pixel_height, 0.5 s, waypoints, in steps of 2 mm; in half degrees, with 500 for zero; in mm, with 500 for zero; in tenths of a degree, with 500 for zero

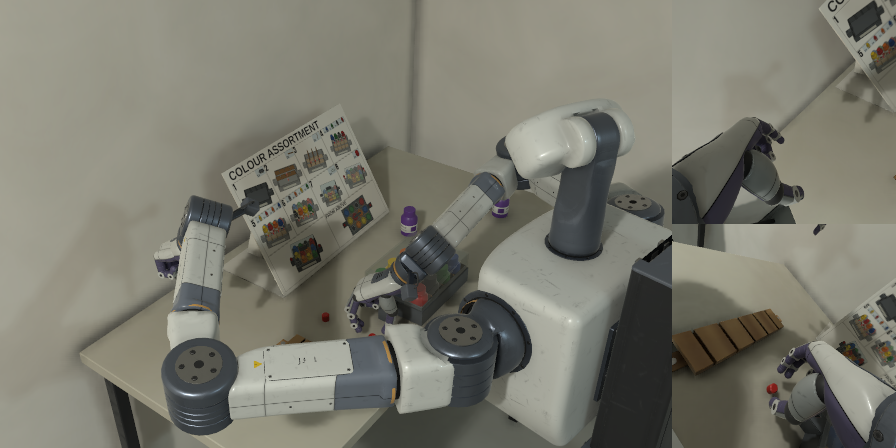R 53 1015 1172, 0 100 0, -96 -1 27, 37, tips 15 21 124, 24 73 125, 6 73 125, -10 40 66, -22 39 59. L -279 862 1118, 1 100 0, 68 0 -73, 47, tips 15 -4 125, 15 -90 126, 6 -43 74, -10 -40 66, -21 -39 60. Base. Camera 1833, -1 55 84, 100 2 0

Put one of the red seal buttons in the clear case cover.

R371331401500500500491t500504500i500496500m500494499r500500500l500500500 L192284486500500501501t500500500i500500500m500500500r500500500l500500500 B500500500
